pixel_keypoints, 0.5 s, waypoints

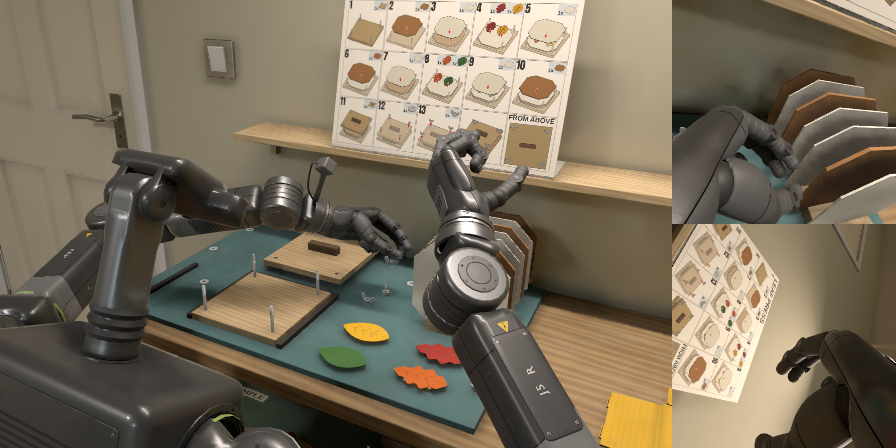R 198 -82 757, 72 -53 45, -69 -55 46, 60, tips 15 9 125, 24 84 125, 7 84 125, -10 41 66, -21 39 59. L 111 46 1056, 73 65 -18, -50 34 -80, 12, tips 15 -33 124, 23 -60 125, 6 -61 125, -10 -40 66, -22 -39 60. Base. Camera 578, -1 -92 -39

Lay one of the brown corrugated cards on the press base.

R582474524656507562620434557t500500500i501500500r500500500l499500500 L516476496562548494571536498t500500500i500500500m500500500r500500500l501500500 B500500500
